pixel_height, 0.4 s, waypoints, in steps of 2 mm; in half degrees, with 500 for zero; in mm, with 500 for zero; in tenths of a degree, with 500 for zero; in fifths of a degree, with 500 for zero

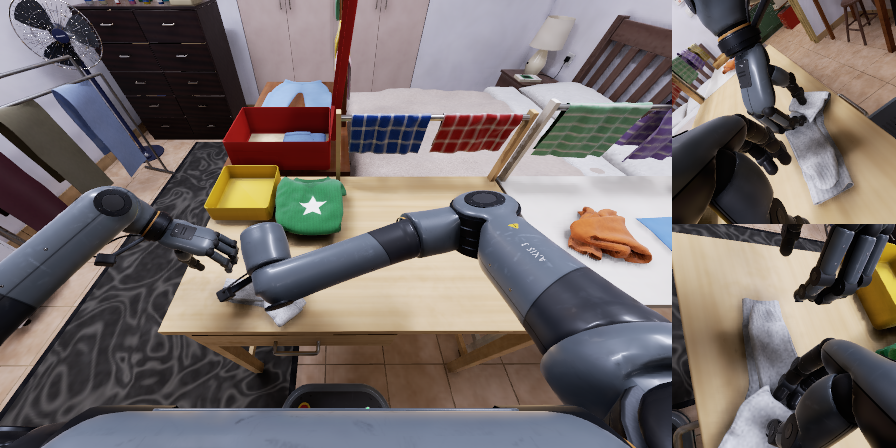R -146 533 226, 23 93 -28, -58 36 73, 19, tips 17 31 122, 25 66 124, 6 68 124, -14 66 121. L -295 494 282, 6 100 0, -100 6 -1, 56, tips 17 -10 124, 27 -82 124, 6 -83 125, -16 -83 121. Base. Head 0 50. Camera 1349, 0 77 64, 100 0 0

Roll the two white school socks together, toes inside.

R275294405511500508481t502516495i499489498m500493498r500495500 L214265428t500500500i500500500m500500500r500500500 B500501500 E502500
